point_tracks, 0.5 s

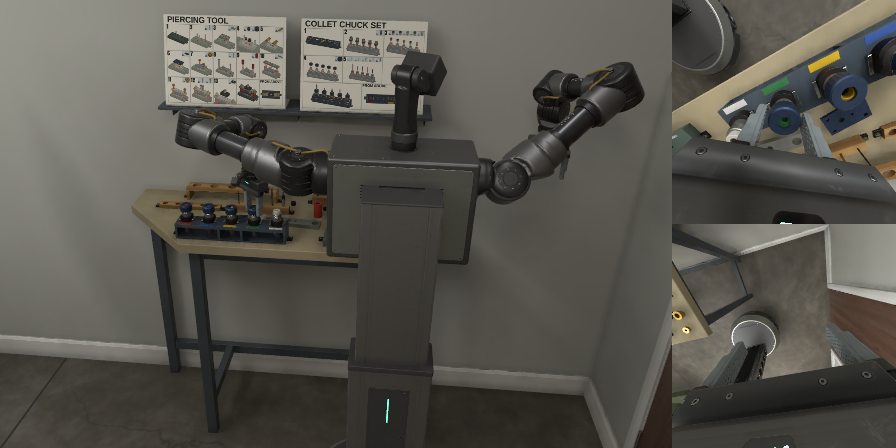R 640 -155 1924, -1 89 46, 100 6 -8, 110. L -276 -48 2083, -2 89 47, -71 -34 62, 47. Base. Camera 1032, 1 -89 -46
0: (547.4, 136.4, 1.869)
1: (519.5, 172.0, 1.929)
2: (562.1, 174.2, 1.919)
10: (251.4, 175.9, 2.027)
11: (246.9, 205.4, 2.103)
12: (259.3, 211.9, 2.062)
base: (0.000, 0.000, 0.000)

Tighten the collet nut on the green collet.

0: (547.4, 136.4, 1.869)
1: (519.4, 172.1, 1.929)
2: (562.1, 174.2, 1.919)
10: (251.3, 176.0, 2.027)
11: (250.0, 205.8, 2.102)
12: (256.0, 211.8, 2.063)
